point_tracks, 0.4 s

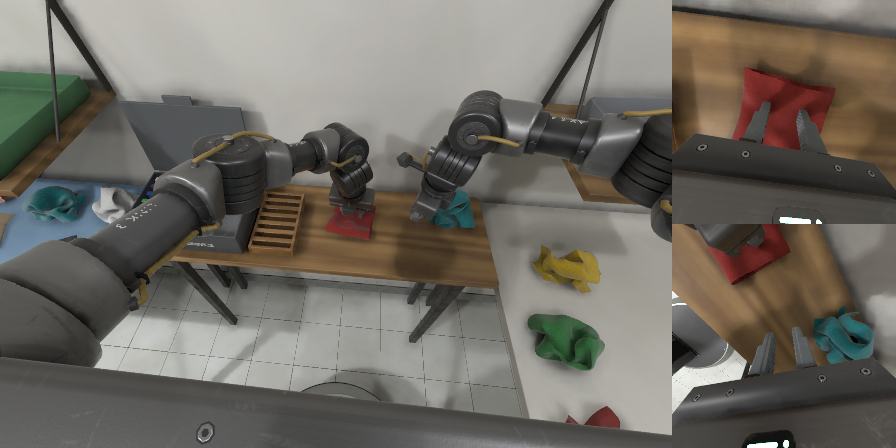R 200 -30 711, -5 40 92, 47 -80 37, 25. L 48 -34 837, 7 36 93, 97 19 -14, 38. Base. Head 6 54. Camera 679, 0 -58 -81
0: (434.9, 185.3, 0.601)
1: (413.8, 217.9, 0.703)
2: (420.5, 203.5, 0.719)
10: (351.0, 192.1, 0.725)
11: (361.6, 213.1, 0.833)
12: (341.8, 209.4, 0.841)
base: (0.000, 0.000, 0.000)
head: (0.100, 0.951)

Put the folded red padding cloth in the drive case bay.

0: (434.9, 185.2, 0.601)
1: (413.7, 217.8, 0.703)
2: (420.5, 203.5, 0.719)
10: (350.1, 194.1, 0.723)
11: (362.0, 215.8, 0.828)
12: (341.6, 210.6, 0.840)
